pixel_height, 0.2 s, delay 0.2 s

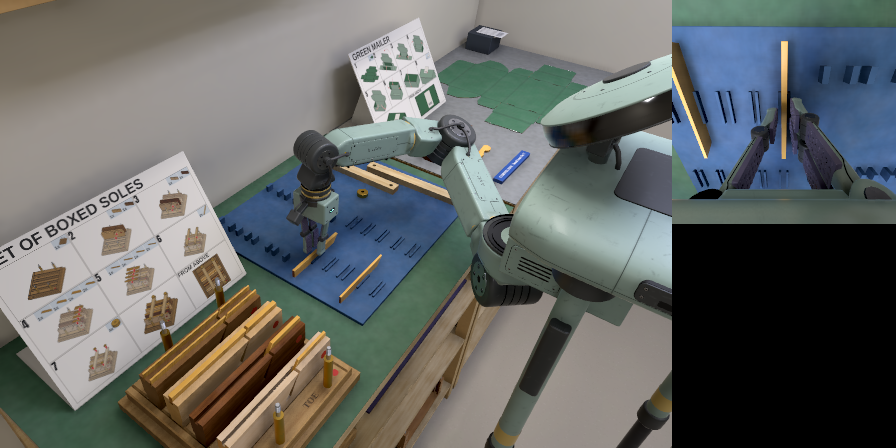R -21 783 868, 1 100 0, -81 0 58, 15. Base. Camera 831, 2 64 77, 100 -3 0

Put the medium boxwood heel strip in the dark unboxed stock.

R315247038500500500500
